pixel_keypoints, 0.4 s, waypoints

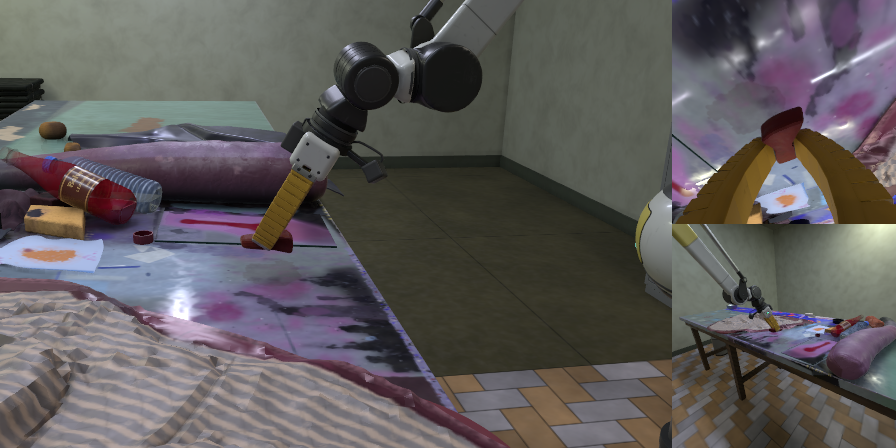R -97 19 968, -52 80 31, -13 29 -95, 20. Camera 373, 3 -96 -29

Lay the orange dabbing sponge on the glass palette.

R469404507429503504423515509
